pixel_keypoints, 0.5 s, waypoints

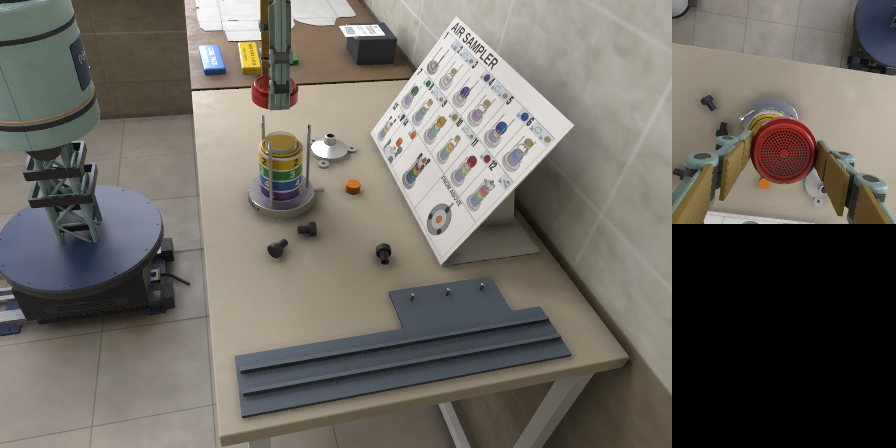R -101 -234 862, -8 73 68, -24 -67 70, 77. Base. Camera 632, 7 -75 -66

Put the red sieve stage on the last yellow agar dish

R444255541448376539440334533 B500500500
